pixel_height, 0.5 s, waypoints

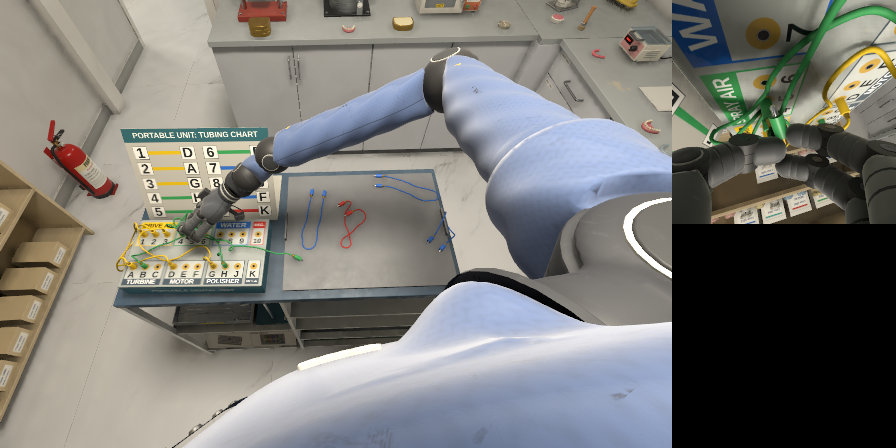R -430 789 467, -77 59 -24, 7 -30 -95, 0, tips 0 -10 159, 15 11 160, -15 3 160. Base. Head -25 58. Camera 899, 0 85 52, 100 0 0

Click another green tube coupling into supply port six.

R187228106500501500500t500506496i500496498m500496498 B500500500 E501500
